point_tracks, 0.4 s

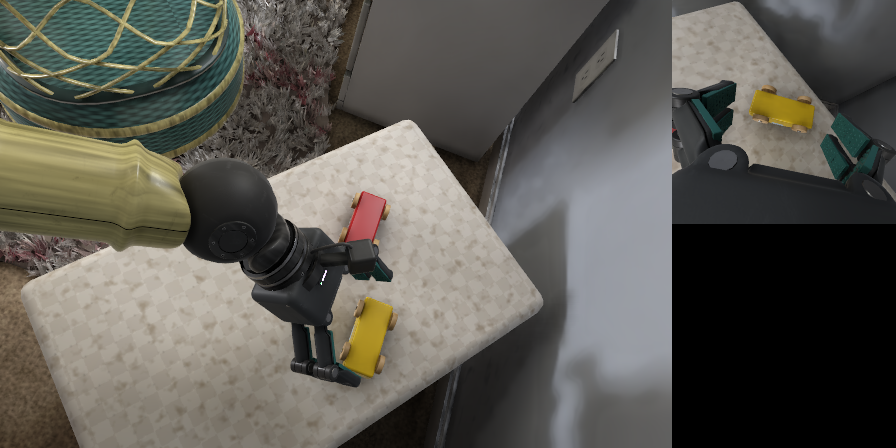R 26 115 566, 51 55 66, -32 84 -44, 112. Camera 1054, 17 -41 -90
0: (298.4, 273.6, 0.486)
1: (374.2, 272.9, 0.595)
2: (338.9, 380.8, 0.537)

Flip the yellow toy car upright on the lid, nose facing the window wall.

0: (312.8, 288.4, 0.508)
1: (383.6, 285.4, 0.617)
2: (350.4, 390.3, 0.559)
